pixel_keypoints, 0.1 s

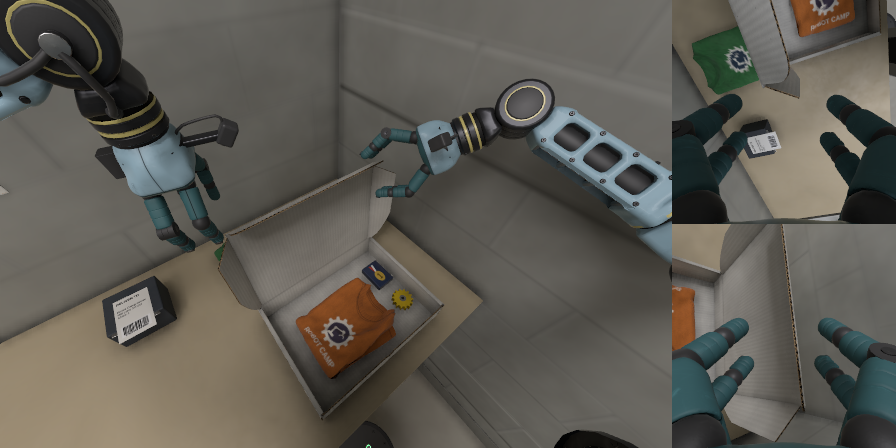R 76 -94 471, -84 30 45, -37 -93 -8, 55, tips 19 -36 131, 19 35 131, -19 36 131, -19 -36 131. L -190 -11 368, 5 61 79, 32 74 -59, 67, tips 19 42 131, 19 -42 131, -19 -41 131, -19 41 131. Base. Head -3 49. Camera 677, 0 -66 -75

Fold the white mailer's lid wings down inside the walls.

R615360470557444491541384519t500500500i500500500m500500500r500500500 L308390479369523504358470473t500496500i500508500m500508500r500493500 B500500500
